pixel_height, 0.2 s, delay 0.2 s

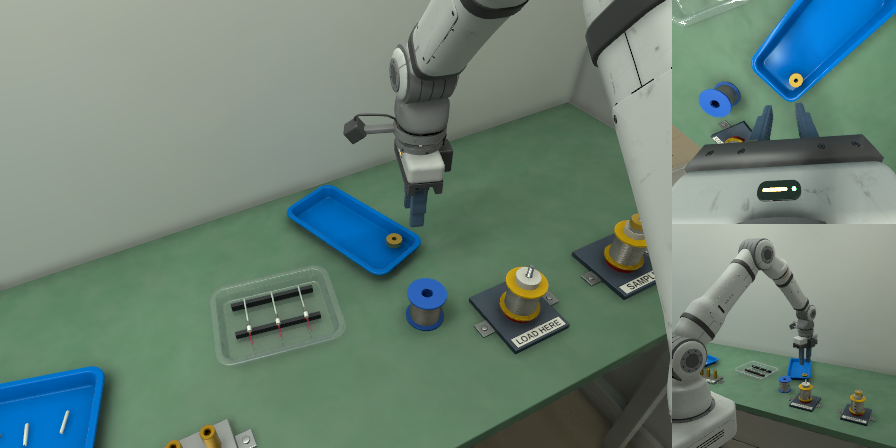R 92 508 577, 0 100 0, -8 0 100, 32. Base. Camera 608, -3 68 74, 100 5 0

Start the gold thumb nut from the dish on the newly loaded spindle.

R396216070500464500500 B500500500
